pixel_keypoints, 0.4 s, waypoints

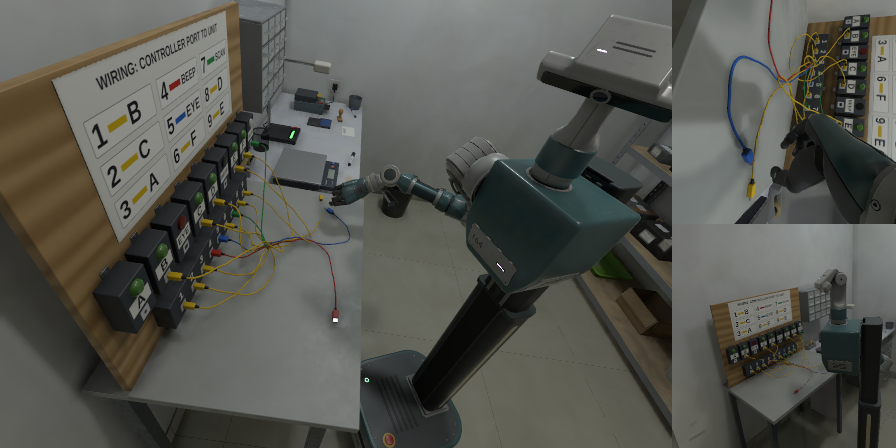R -1 -88 1192, -67 11 74, -64 42 -64, 18, tips 15 24 124, 15 70 125, 7 44 74, -10 40 66, -21 39 60. Base. Camera 1562, 15 -75 -65

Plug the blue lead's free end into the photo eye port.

R522462510503467511497472512t500500500i500500500m500499500r500500500l500500500 B500500500
